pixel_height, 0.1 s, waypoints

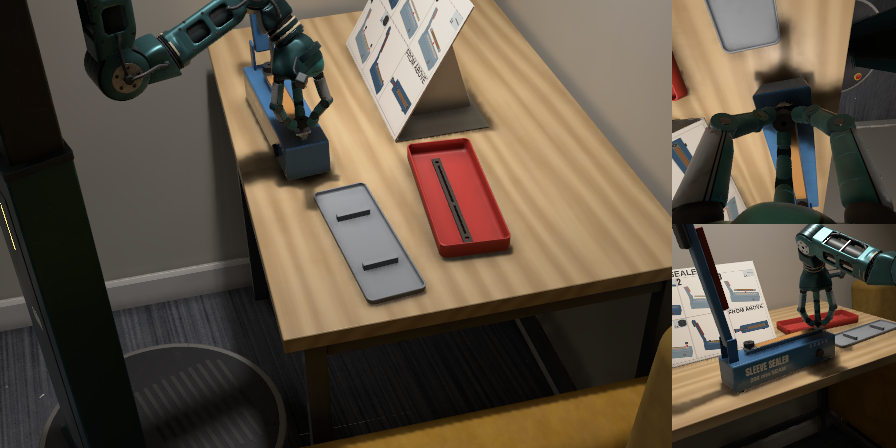R -109 942 1527, 0 100 -5, -93 2 38, 22, tips 0 -19 152, 16 9 152, -17 10 152. Base. Camera 1056, -3 61 79, 100 5 0

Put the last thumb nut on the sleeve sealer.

R300117114500500500493t500501499i499499500m501499500 B500500500
